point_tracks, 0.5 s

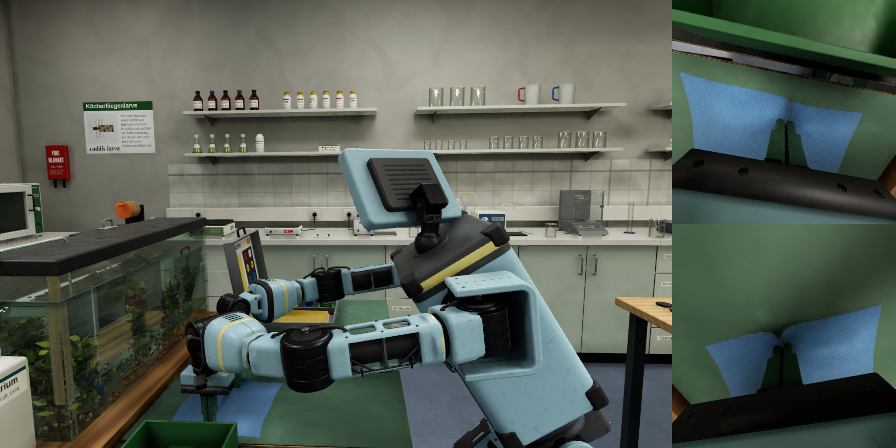R -273 432 1176, 1 99 11, 99 1 -12, 2. L -293 453 1001, 1 99 12, -99 0 11, 2. Base. Camera 579, -1 -99 -12
0: (233.5, 338.9, 1.163)
1: (231.0, 381.2, 1.177)
2: (238.7, 381.6, 1.175)
10: (206.6, 369.0, 0.987)
11: (204.5, 417.9, 1.002)
12: (213.5, 418.4, 1.000)
base: (0.000, 0.000, 0.000)

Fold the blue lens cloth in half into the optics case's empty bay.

0: (232.9, 326.4, 1.160)
1: (230.8, 369.0, 1.174)
2: (237.9, 369.3, 1.171)
10: (205.6, 354.5, 0.982)
11: (203.6, 403.9, 0.998)
12: (212.4, 404.4, 0.995)
